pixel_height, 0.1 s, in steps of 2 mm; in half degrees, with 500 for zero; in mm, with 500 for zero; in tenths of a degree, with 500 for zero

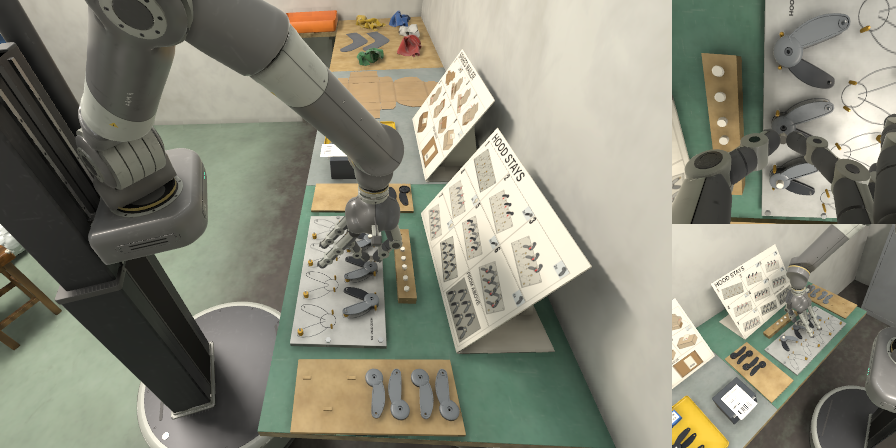R 46 614 548, -1 100 0, -100 -1 5, 6, tips 0 -16 176, 30 111 168, 0 13 178, -30 112 168. Base. Camera 1485, -4 68 73, 100 6 0

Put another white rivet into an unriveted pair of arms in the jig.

R370254433491500496494t500505498i500501499m500493497r500500500 B500500500
